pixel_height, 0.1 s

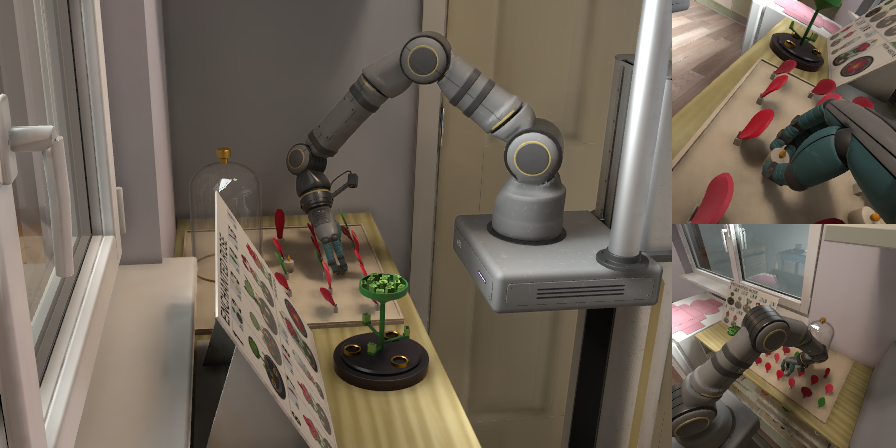R 19 682 1508, 34 94 -1, -4 0 -100, 13, tips 13 27 104, 18 51 105, 3 53 105. Base. Camera 711, 0 37 93, 100 -1 0

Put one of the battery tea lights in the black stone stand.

R341260035500500500487t501507498i499496499m500496499 B500500500
